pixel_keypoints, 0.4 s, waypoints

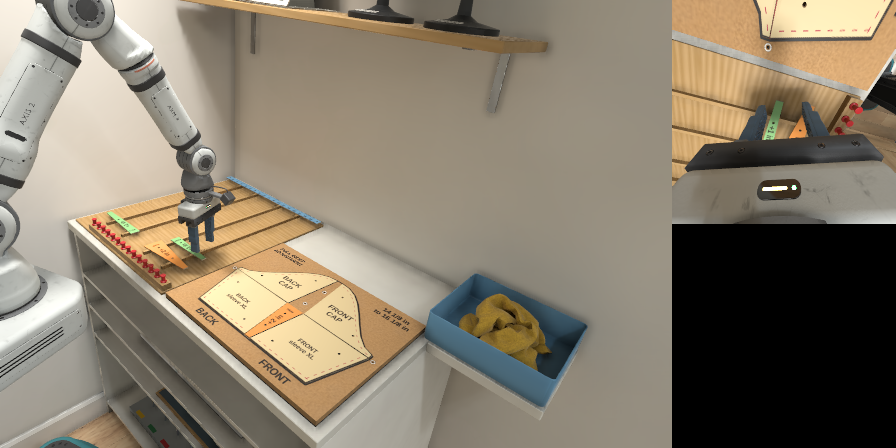R -340 46 1128, -7 89 46, -34 41 -85, 51. Base. Camera 665, 10 -89 -45

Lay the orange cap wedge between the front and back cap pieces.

R329457519345514515321528522 B500500500
